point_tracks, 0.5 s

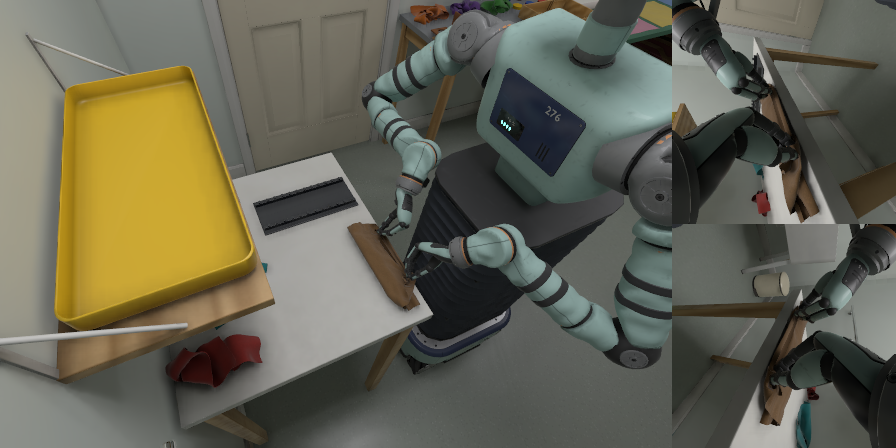R 118 17 851, -63 53 57, 16 80 -58, 0, tips 13 34 105, 16 44 106, 5 40 106. L 176 116 780, -50 77 39, 63 63 -45, 0, tips 14 -34 105, 18 -46 106, 4 -39 106. Base. Camera 709, 3 -59 -80
0: (418.2, 202.7, 0.783)
1: (380.8, 226.5, 0.856)
2: (382.7, 232.9, 0.845)
3: (0.013, 0.034, 0.105)
4: (0.016, 0.044, 0.106)
5: (0.005, 0.040, 0.106)
10: (443.2, 233.8, 0.732)
11: (414.1, 276.2, 0.775)
12: (407.7, 270.1, 0.784)
13: (0.014, -0.034, 0.105)
14: (0.018, -0.046, 0.106)
15: (0.004, -0.039, 0.106)
base: (0.000, 0.000, 0.000)

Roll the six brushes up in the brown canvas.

0: (421.0, 202.7, 0.791)
1: (381.6, 225.4, 0.860)
2: (383.5, 231.8, 0.848)
3: (0.013, 0.044, 0.101)
4: (0.017, 0.038, 0.103)
5: (0.004, 0.038, 0.104)
10: (446.2, 234.3, 0.740)
11: (415.7, 276.8, 0.776)
12: (409.4, 270.8, 0.785)
13: (0.014, -0.043, 0.102)
14: (0.018, -0.040, 0.104)
15: (0.004, -0.039, 0.104)
